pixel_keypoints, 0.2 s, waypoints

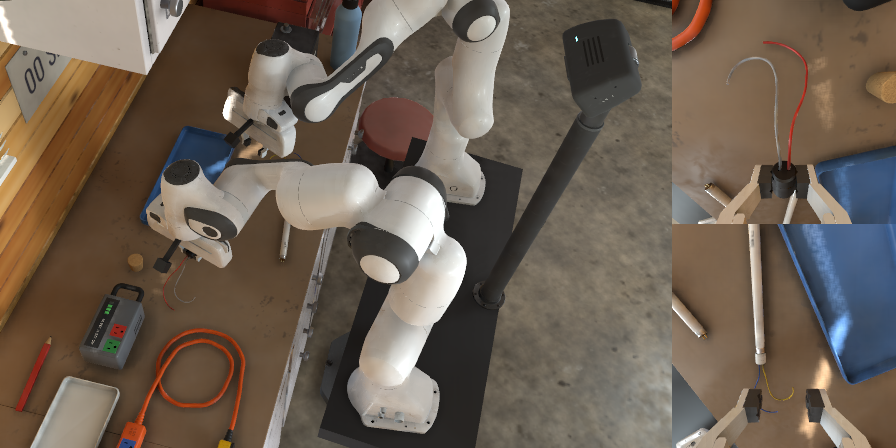R -201 -192 1676, -23 69 69, -78 -55 30, 38. L -323 62 1523, -10 58 81, -86 -46 22, 18. Camera 1395, 11 -58 -81

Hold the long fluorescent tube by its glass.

R425353500426420500408402500 L350495500350539499358545501
